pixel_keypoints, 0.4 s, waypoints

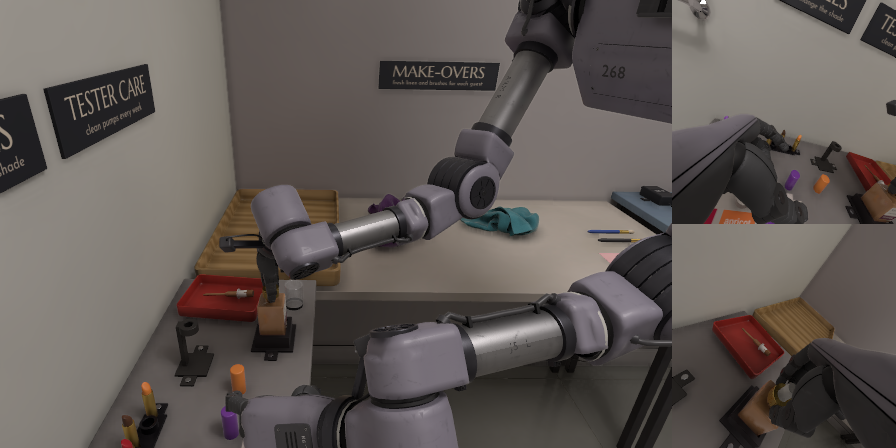R -122 122 804, -3 91 42, -20 -41 89, 23, tips 15 28 124, 22 66 125, 5 65 125, -12 43 56, -28 40 50. L -81 217 538, -23 18 96, 96 -10 25, 46, tips 15 -4 124, 24 -88 126, 5 -43 74, -11 -40 66, -27 -38 59. Base. Camera 574, 2 -90 -43

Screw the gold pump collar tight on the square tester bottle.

R432509500431601511439589492t502513496i500494498m500495498r500500500l500500500 L445797500463749501406766499t500500500i500500500m500500499r500500500l500500500 B500500500
